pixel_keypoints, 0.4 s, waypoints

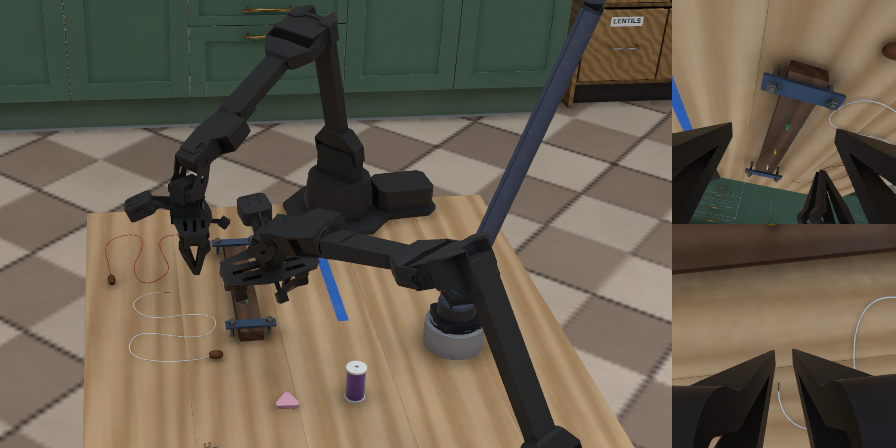R -245 75 1935, -4 89 46, 14 46 -88, 11. L -117 109 1796, -17 47 87, -93 22 -30, 66. Camera 1888, 5 -87 -49

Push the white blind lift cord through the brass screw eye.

R321484498319565501324583500 L436550500401609500452590500
